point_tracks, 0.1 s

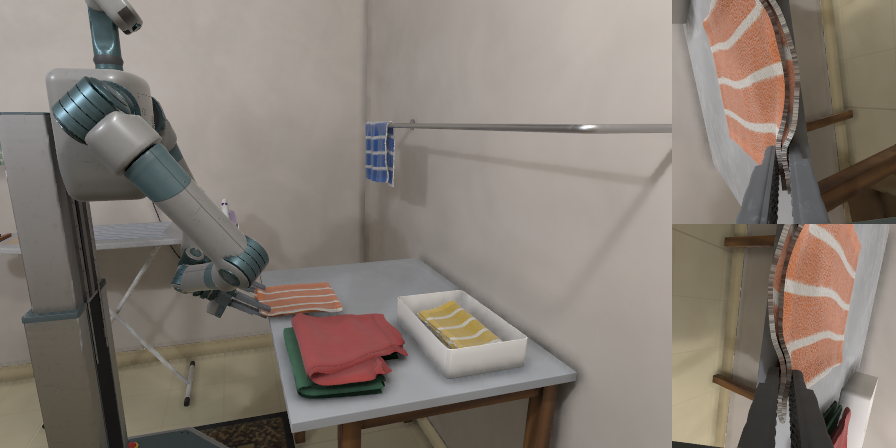R -223 275 1289, 84 44 32, 49 -87 -9, 11. L -267 233 1456, 84 43 32, -48 87 9, 11. Base. Camera 1392, 0 -97 -24
0: (228.8, 295.9, 1.250)
1: (261.8, 314.6, 1.290)
2: (266.5, 306.2, 1.287)
10: (228.4, 275.6, 1.417)
11: (257.7, 292.5, 1.457)
12: (261.7, 285.1, 1.454)
base: (0.000, 0.000, 0.000)

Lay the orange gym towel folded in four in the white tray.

0: (228.2, 296.8, 1.251)
1: (261.4, 315.1, 1.290)
2: (265.6, 307.6, 1.288)
10: (227.8, 276.4, 1.417)
11: (257.3, 293.0, 1.457)
12: (261.0, 286.3, 1.454)
